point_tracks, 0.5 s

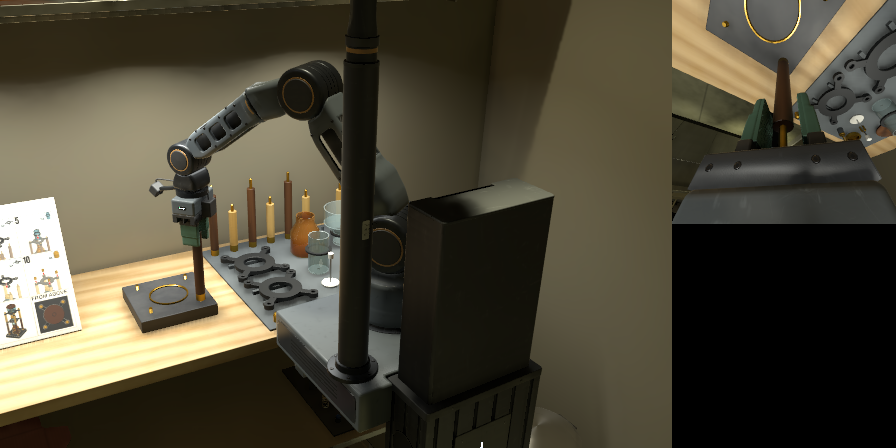R -310 27 1594, -1 91 41, 29 -39 87, 32. Base. Camera 880, 2 -91 -41
0: (190.8, 184.7, 1.544)
1: (189.2, 240.2, 1.571)
2: (200.0, 230.6, 1.616)
base: (0.000, 0.000, 0.000)

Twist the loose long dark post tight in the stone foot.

0: (191.5, 184.6, 1.542)
1: (191.0, 238.2, 1.578)
2: (199.7, 232.4, 1.605)
